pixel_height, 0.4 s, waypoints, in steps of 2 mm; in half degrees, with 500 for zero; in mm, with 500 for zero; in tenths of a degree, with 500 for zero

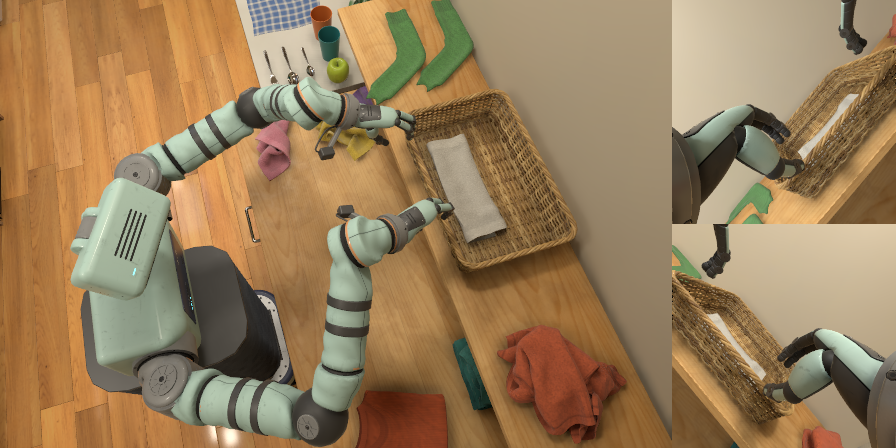R 143 818 341, 38 90 20, 79 -43 44, 36, tips 13 15 104, 17 64 105, 3 64 105. L 91 818 517, 43 90 3, -90 43 -7, 36, tips 13 -15 104, 18 -64 105, 3 -63 105. Base. Camera 2130, -3 93 38, 100 4 0

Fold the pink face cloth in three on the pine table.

R395253582491500518501t500500500m500501500 L368179582498500519500t500500500m501499500 B500500500
